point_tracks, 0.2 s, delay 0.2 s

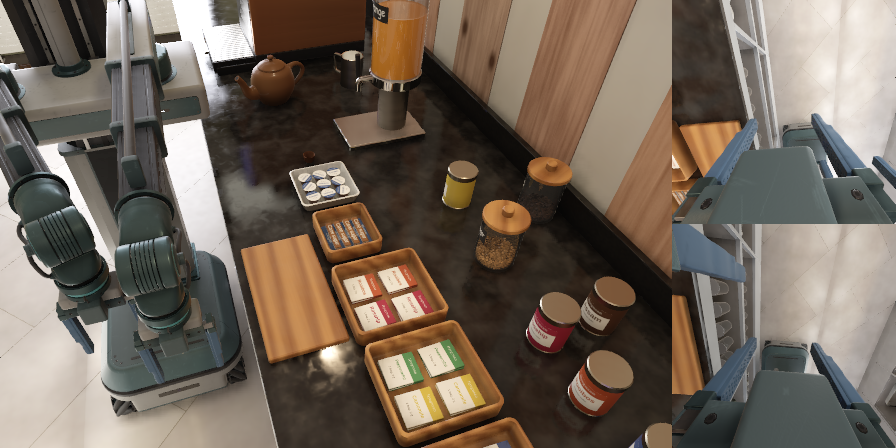R -357 187 804, 0 72 70, -95 22 -22, 80. L -229 223 767, 0 72 70, -95 22 -22, 80. Camera 828, 0 -72 -70
0: (91.7, 291.9, 0.720)
1: (148.7, 329.1, 0.815)
2: (84.7, 345.6, 0.793)
10: (170.4, 321.0, 0.684)
11: (155.4, 374.6, 0.756)
12: (220.4, 356.6, 0.778)

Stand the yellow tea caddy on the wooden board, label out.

0: (94.4, 295.9, 0.727)
1: (150.6, 332.4, 0.822)
2: (87.2, 348.8, 0.800)
10: (171.9, 325.1, 0.691)
11: (157.0, 377.9, 0.763)
12: (221.3, 360.0, 0.785)
